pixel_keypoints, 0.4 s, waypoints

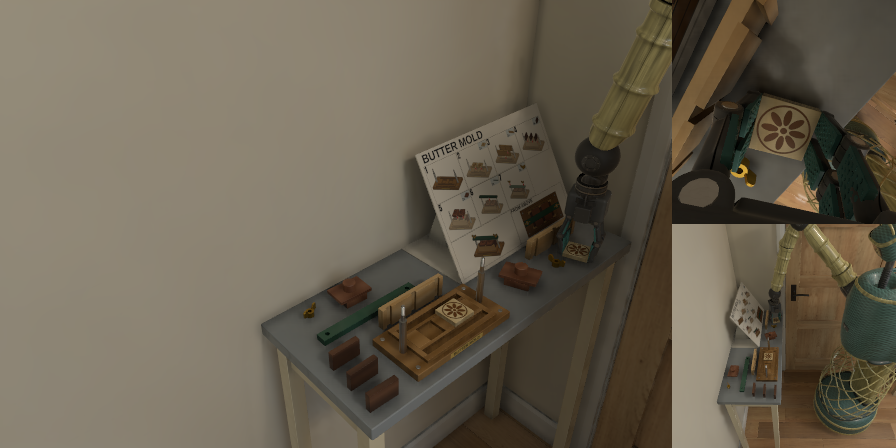R 555 52 1329, 6 84 54, 84 26 -48, 53. Camera 805, -6 -85 -53

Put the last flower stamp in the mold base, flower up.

R749457491726519490754531493
